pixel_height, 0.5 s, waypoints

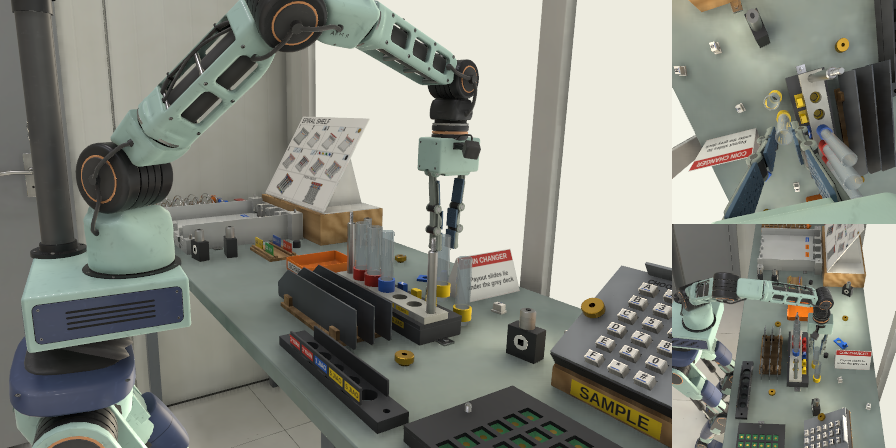R 199 231 950, -1 100 0, -87 -1 -50, 25. Base. Camera 383, 0 21 98, 100 0 0

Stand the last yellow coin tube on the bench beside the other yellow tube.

R446253120500500499495 B500500500
